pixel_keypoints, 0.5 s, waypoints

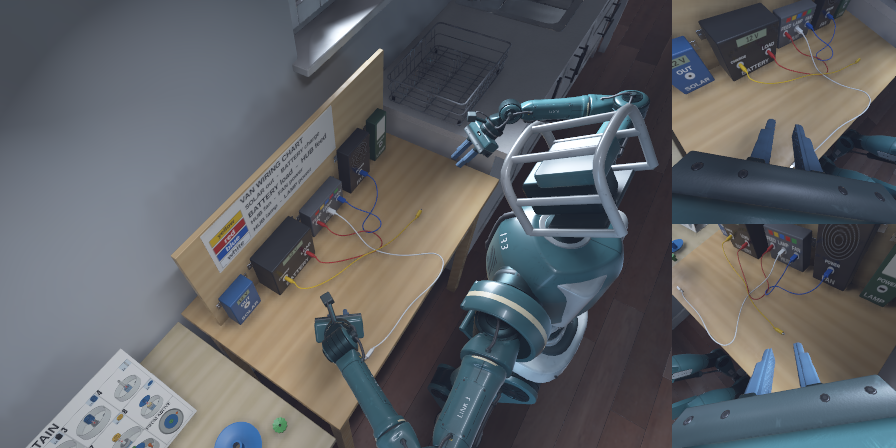R 387 -204 1470, -59 60 54, -27 -78 57, 28. L 6 232 1183, -1 -12 99, 99 -11 0, 25. Base. Camera 1314, -7 -58 -81

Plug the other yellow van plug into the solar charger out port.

R649363500 L525585614539572598521568605 B500500500
